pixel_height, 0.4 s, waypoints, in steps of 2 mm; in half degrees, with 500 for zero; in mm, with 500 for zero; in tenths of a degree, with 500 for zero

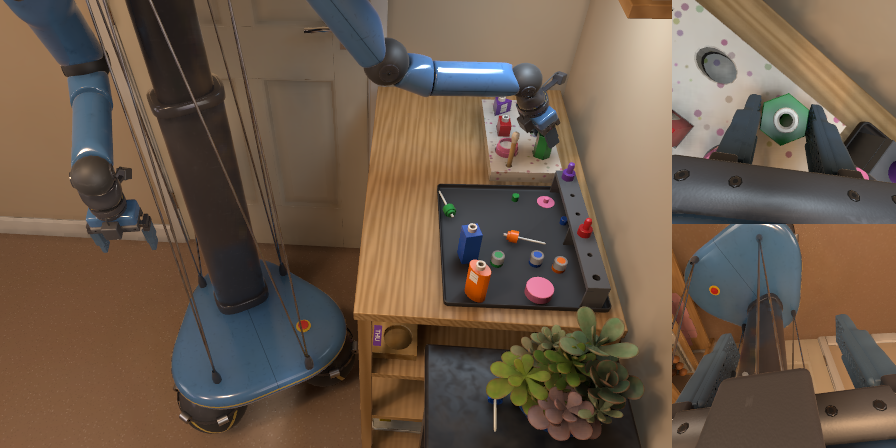R -491 901 822, -4 99 13, -100 -3 -6, 94. L 486 906 1147, 45 87 21, 41 0 -91, 43. Base. Camera 1821, -3 72 69, 100 5 0

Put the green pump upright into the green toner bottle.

R129242460 L544134460500500500510
